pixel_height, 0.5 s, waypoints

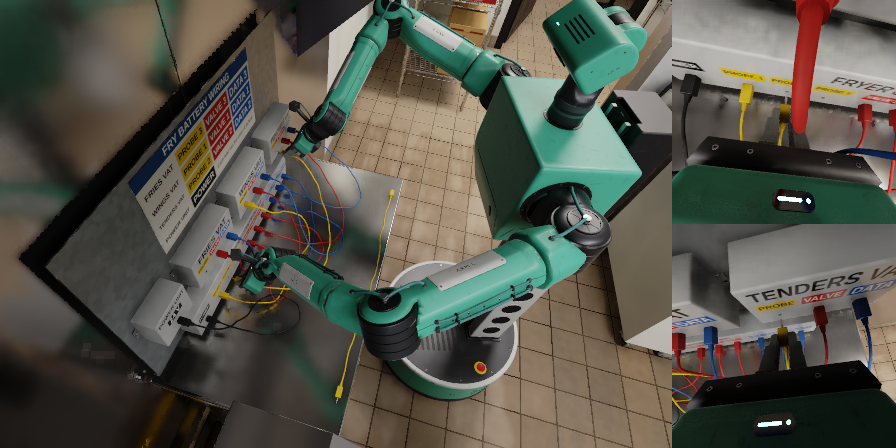R -104 836 916, -60 78 18, 28 0 96, 14. L -215 983 541, -58 79 18, 29 -1 96, 14. Base. Camera 1043, 4 79 61, 100 -5 0

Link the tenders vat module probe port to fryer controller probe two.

R286151207500499500486 L239278061499499500486 B500500500
